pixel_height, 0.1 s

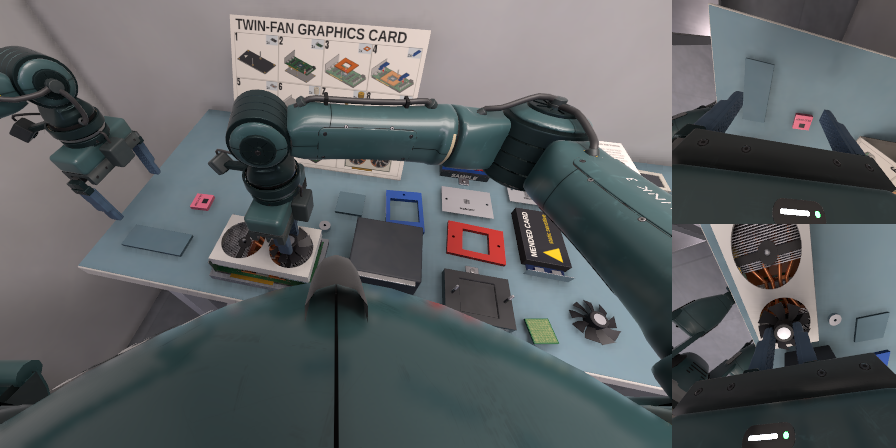R -78 383 245, 0 100 0, 20 0 98, 26. L -382 384 355, 0 100 0, 20 0 98, 108. Base. Head 0 54. Camera 479, 0 81 58, 100 0 0

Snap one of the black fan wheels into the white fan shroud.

R287238094500500500474 L133189095 B500500500
